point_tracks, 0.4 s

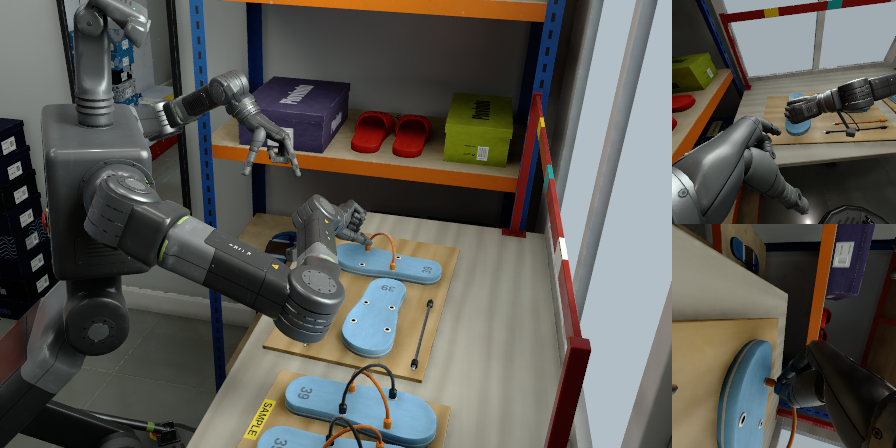R 68 35 1495, 74 46 49, -24 -50 83, 0, tips 15 40 125, 16 54 126, 6 45 63, -10 43 56, -22 42 51. L -146 -120 1497, -2 100 -5, -100 -2 -3, 72, tips 15 12 123, 15 -105 124, 6 -43 74, -10 -40 66, -22 -39 59. Base. Camera 766, 3 -89 -45
0: (325.2, 214.0, 1.437)
1: (366.0, 240.8, 1.487)
2: (363.5, 236.2, 1.504)
3: (0.015, 0.040, 0.125)
4: (0.016, 0.054, 0.126)
5: (0.006, 0.045, 0.063)
6: (-0.010, 0.043, 0.056)
7: (-0.022, 0.042, 0.051)
10: (272.2, 118.3, 1.503)
11: (250.8, 170.0, 1.496)
12: (291.2, 170.9, 1.499)
13: (0.015, 0.012, 0.123)
14: (0.015, -0.105, 0.124)
15: (0.006, -0.043, 0.074)
16: (-0.010, -0.040, 0.066)
17: (-0.022, -0.039, 0.059)
base: (0.000, 0.000, 0.000)

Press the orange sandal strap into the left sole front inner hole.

0: (325.4, 218.3, 1.439)
1: (365.5, 245.4, 1.490)
2: (363.1, 240.8, 1.507)
3: (0.019, 0.075, 0.107)
4: (0.024, 0.017, 0.106)
5: (0.006, 0.045, 0.062)
6: (-0.011, 0.043, 0.056)
7: (-0.022, 0.042, 0.052)
10: (272.3, 118.2, 1.503)
11: (250.9, 169.9, 1.496)
12: (291.2, 170.8, 1.499)
14: (0.015, -0.106, 0.124)
16: (-0.010, -0.040, 0.067)
17: (-0.021, -0.039, 0.059)
